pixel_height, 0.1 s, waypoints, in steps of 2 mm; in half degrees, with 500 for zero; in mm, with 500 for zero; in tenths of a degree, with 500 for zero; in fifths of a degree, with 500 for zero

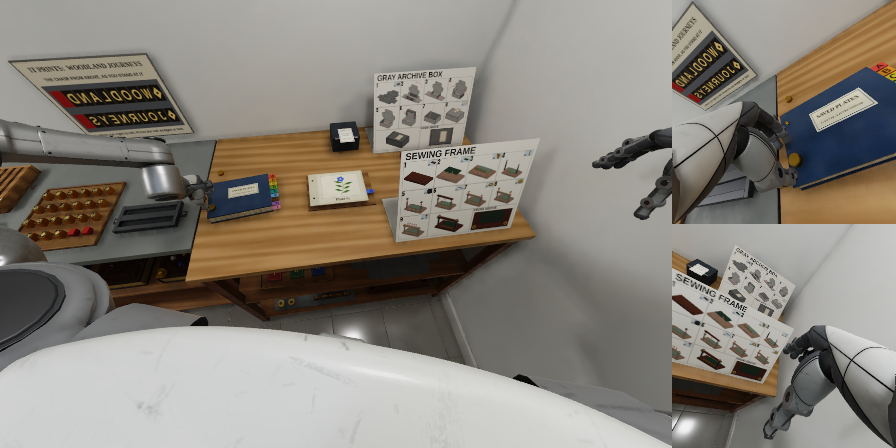R 529 311 284, 0 100 0, 16 0 99, 104, tips 9 -10 133, 25 112 135, 7 113 135, -11 113 131. L -442 606 476, 0 100 0, 40 0 -92, 39, tips 14 -23 134, 26 -78 135, 7 -79 135, -11 -43 71. Base. Head 9 57. Camera 1565, 0 84 54, 100 0 0

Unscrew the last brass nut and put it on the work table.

R621184627500500500500 L208203474500500500495t500497500i500503500m500503500r500500500 B500500500 E498499
